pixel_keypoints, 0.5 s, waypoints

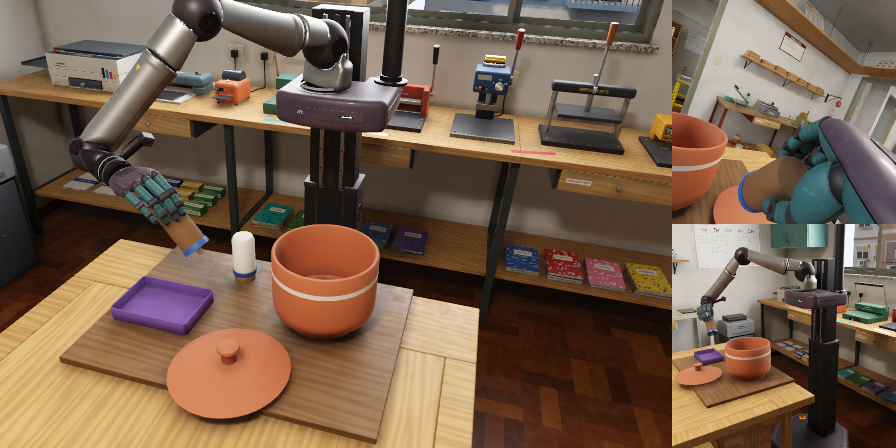R -305 -16 975, 61 78 11, 47 -25 -85, 42, tips 15 19 124, 21 75 125, 4 77 126, -12 68 121, -27 71 109. Base. Camera 717, 4 -87 -49

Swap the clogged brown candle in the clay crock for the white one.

R278489568330541540315554553t502533490i499483496m501489497r500498499l500500500 B500500500
